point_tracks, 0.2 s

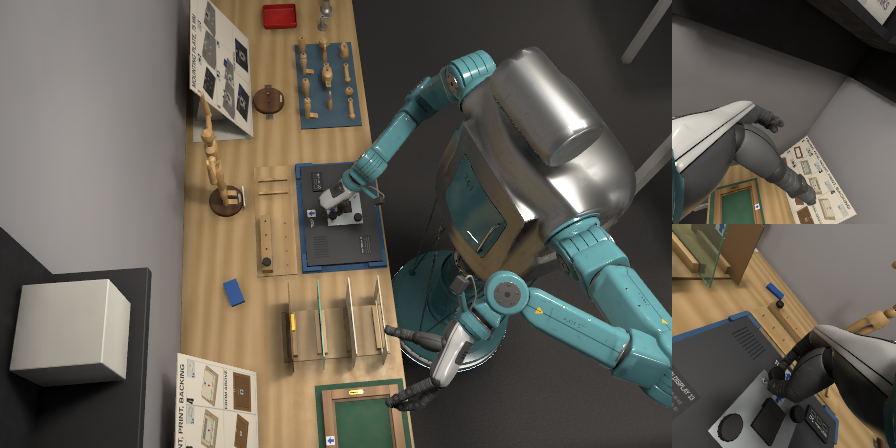R -10 -29 1701, -2 44 90, -96 25 -15, 10, tips 16 29 124, 15 63 126, 7 45 63. L 94 236 982, -88 17 44, -1 -94 34, 96, tips 15 12 123, 21 -106 124, 4 -106 125. Base. Camera 1591, 3 -44 -90
0: (332.5, 192.6, 1.593)
1: (336.7, 211.7, 1.703)
2: (326.6, 214.3, 1.699)
3: (0.016, 0.029, 0.124)
4: (0.015, 0.063, 0.126)
5: (0.007, 0.045, 0.063)
10: (461.9, 360.0, 0.929)
11: (390.1, 330.0, 1.002)
12: (393.1, 401.2, 0.962)
13: (0.015, 0.012, 0.123)
14: (0.021, -0.106, 0.124)
15: (0.004, -0.106, 0.125)
base: (0.000, 0.000, 0.000)

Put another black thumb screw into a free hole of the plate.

0: (332.2, 193.3, 1.598)
1: (334.7, 212.7, 1.707)
2: (328.1, 214.4, 1.704)
3: (0.017, 0.041, 0.121)
4: (0.017, 0.051, 0.122)
10: (461.9, 359.9, 0.929)
11: (390.1, 330.0, 1.002)
12: (393.1, 401.2, 0.962)
